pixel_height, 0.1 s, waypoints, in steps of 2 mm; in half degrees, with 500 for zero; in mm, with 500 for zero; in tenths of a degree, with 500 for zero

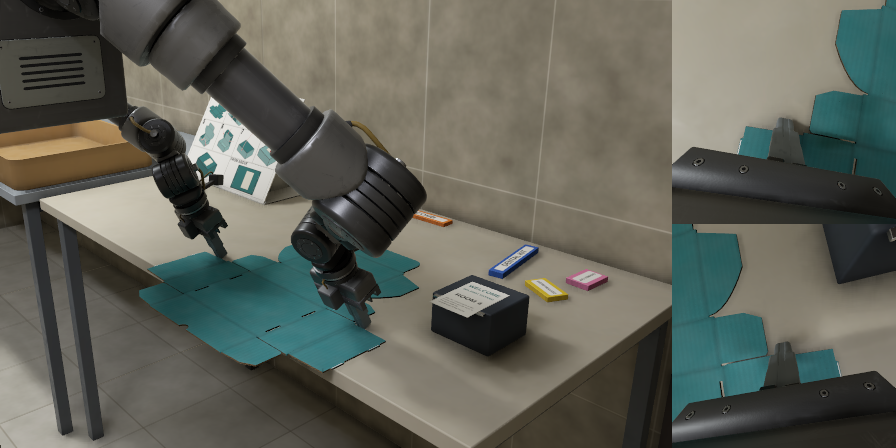R 45 558 1073, 33 89 31, 68 0 -73, 0. L -251 558 1391, 32 90 30, 68 0 -73, 0. Base. Camera 1353, 0 34 94, 100 0 0

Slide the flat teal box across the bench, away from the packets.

R356323397498500501501 L214253397500500500501 B500500500
